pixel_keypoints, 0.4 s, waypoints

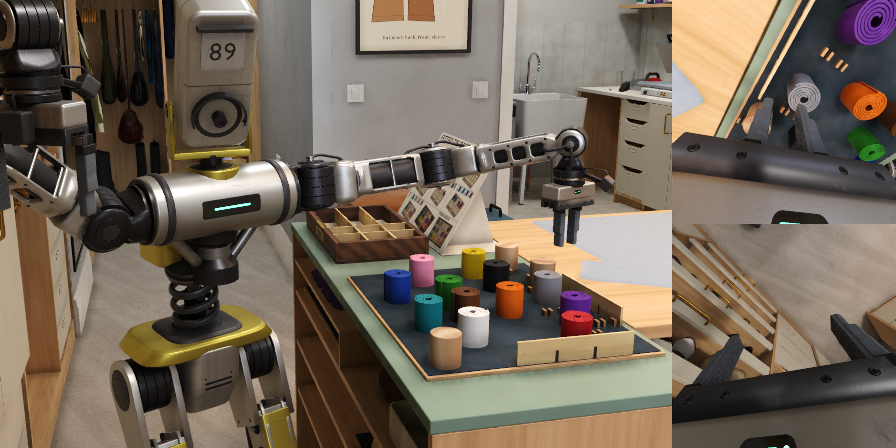R -352 -26 977, 1 97 25, 96 6 -28, 110. L 487 32 1721, 0 97 24, -84 13 -52, 28. Base. Camera 602, -1 -97 -24

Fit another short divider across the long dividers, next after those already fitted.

R199317500 L757478472743564476763561469 B500500500
